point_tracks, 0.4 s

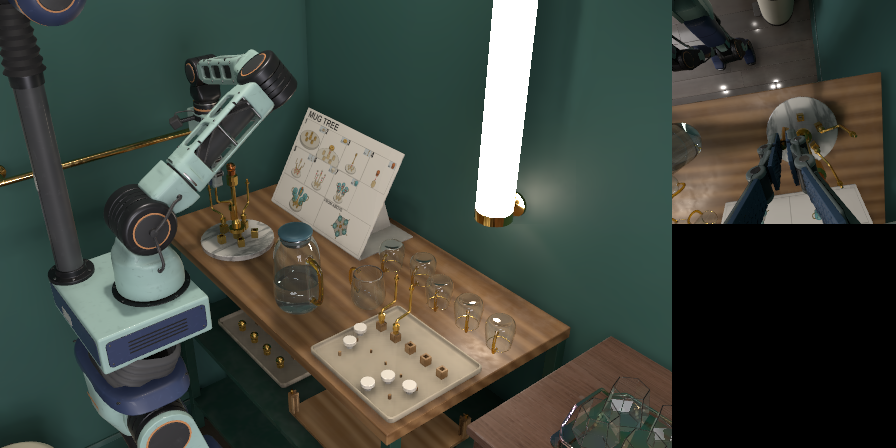R -306 -116 1909, 2 87 49, -67 -35 65, 9. Base. Camera 1894, -2 -86 -51
0: (208.8, 132.8, 1.850)
1: (216.8, 178.8, 1.899)
2: (210.4, 175.3, 1.918)
base: (0.000, 0.000, 0.000)

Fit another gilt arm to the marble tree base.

0: (197.3, 144.1, 1.883)
1: (205.1, 188.1, 1.938)
2: (199.8, 185.9, 1.949)
